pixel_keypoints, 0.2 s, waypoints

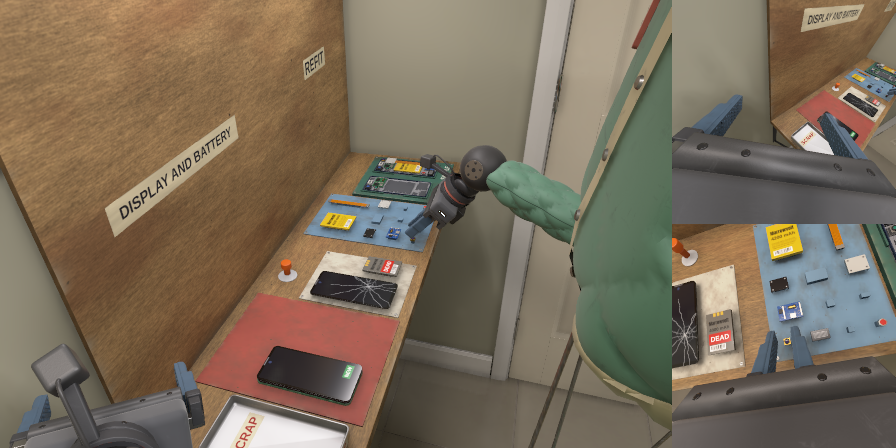R 168 9 1119, -55 55 62, 34 -53 77, 20. L -206 158 483, -38 -12 92, 92 -15 36, 110. Base. Camera 665, -6 -83 -55

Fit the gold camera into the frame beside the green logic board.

R614462504574517503578502503 L278851501 B500500500
